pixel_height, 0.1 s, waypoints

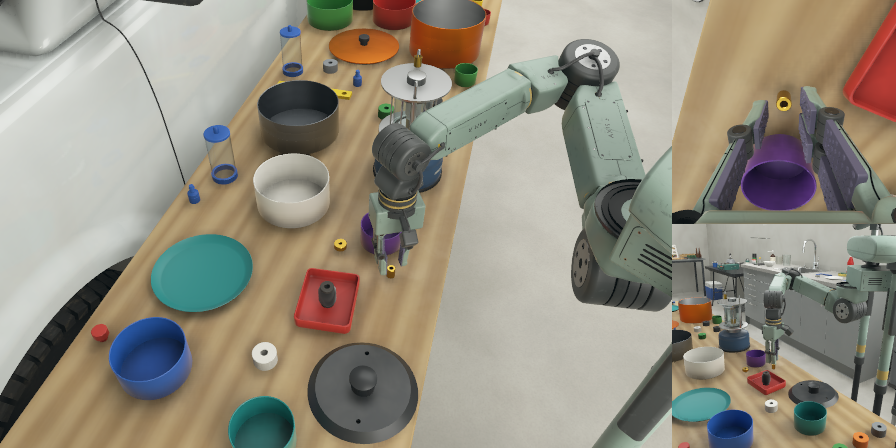R 94 795 696, 0 100 0, -98 0 -20, 29. Base. Camera 847, -1 71 70, 100 1 0

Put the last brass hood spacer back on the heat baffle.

R390265027500501500500 B500500500
